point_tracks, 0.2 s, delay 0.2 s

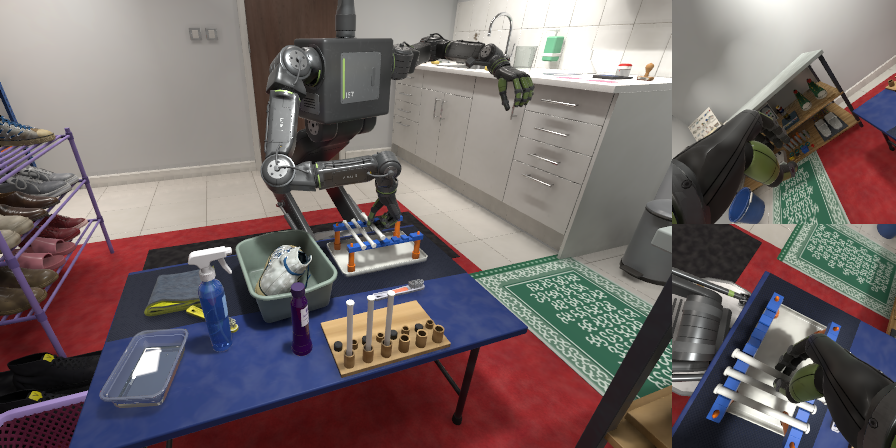R 118 0 1090, -54 69 47, 82 33 47, 8, tips 15 36 124, 23 60 125, 6 58 126, -10 42 57, -22 42 52. L 585 -396 1136, 12 99 10, -24 -7 97, 30, tips 15 -24 124, 21 -69 126, 4 -70 125, -13 -71 121, -27 -72 110. Base. Camera 631, 0 -88 -47
0: (395.7, 195.5, 1.033)
1: (368.7, 221.7, 1.083)
2: (375.4, 224.5, 1.096)
3: (0.015, 0.036, 0.124)
4: (0.023, 0.060, 0.125)
5: (0.006, 0.058, 0.126)
6: (-0.010, 0.042, 0.057)
7: (-0.022, 0.042, 0.052)
10: (509.2, 66.1, 1.124)
11: (506.1, 105.5, 1.160)
12: (517.3, 101.5, 1.112)
13: (0.015, -0.024, 0.124)
14: (0.021, -0.069, 0.126)
15: (0.004, -0.070, 0.125)
16: (-0.013, -0.071, 0.121)
17: (-0.027, -0.072, 0.110)
base: (0.000, 0.000, 0.000)

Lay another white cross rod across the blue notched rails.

0: (395.9, 196.3, 1.035)
1: (369.8, 222.8, 1.087)
2: (374.6, 224.8, 1.097)
3: (0.016, 0.044, 0.122)
4: (0.023, 0.057, 0.124)
5: (0.006, 0.054, 0.124)
6: (-0.010, 0.043, 0.057)
7: (-0.021, 0.042, 0.052)
10: (509.2, 66.0, 1.124)
11: (506.0, 105.5, 1.161)
12: (517.3, 101.4, 1.112)
14: (0.021, -0.070, 0.126)
15: (0.004, -0.070, 0.126)
